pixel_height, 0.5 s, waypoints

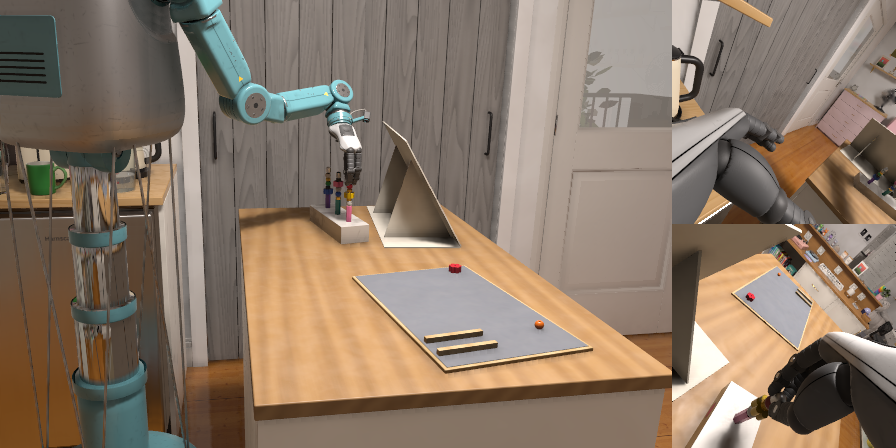R 41 307 1535, -1 100 0, 23 1 -97, 3, tips 12 38 123, 23 55 124, 5 58 125. L -676 164 1769, 85 37 -38, -36 -12 -93, 96, tips 15 12 123, 21 -106 124, 4 -106 125. Base. Camera 463, 0 27 96, 100 -2 0

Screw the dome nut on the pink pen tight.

R349178157500507500497t504508498i499497499m500495498 L093107299t500500500 B500500500
